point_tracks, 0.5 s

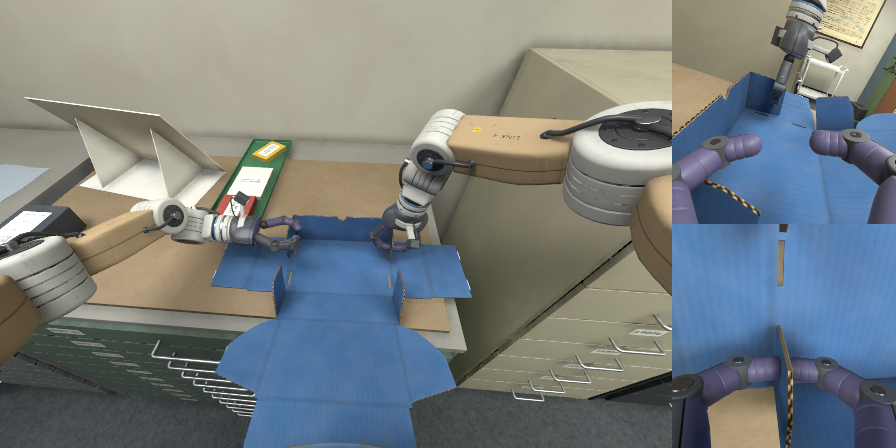R 128 63 639, -14 65 74, -99 -14 -7, 0, tips 0 -9 129, 0 6 129. L -75 21 585, 100 6 7, 3 44 -90, 33, tips 0 26 130, 0 -23 130. Base. Head 0 46. Camera 552, 0 -69 -72
0: (405.1, 215.3, 0.549)
1: (392.4, 249.6, 0.639)
2: (384.2, 248.6, 0.638)
3: (0.000, -0.009, 0.129)
4: (0.000, 0.006, 0.129)
10: (245.0, 229.1, 0.577)
11: (299.6, 238.3, 0.561)
12: (301.6, 226.8, 0.609)
13: (0.000, 0.026, 0.130)
14: (0.000, -0.023, 0.130)
base: (0.000, 0.000, 0.000)
head: (-0.001, 0.800)

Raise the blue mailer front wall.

0: (405.5, 216.2, 0.549)
1: (392.6, 250.4, 0.639)
2: (384.5, 249.3, 0.638)
3: (0.000, -0.011, 0.130)
4: (0.000, 0.007, 0.129)
10: (246.5, 235.0, 0.586)
11: (300.3, 242.3, 0.566)
12: (302.3, 230.1, 0.617)
13: (0.000, 0.025, 0.130)
14: (0.000, -0.028, 0.131)
head: (-0.004, 0.798)
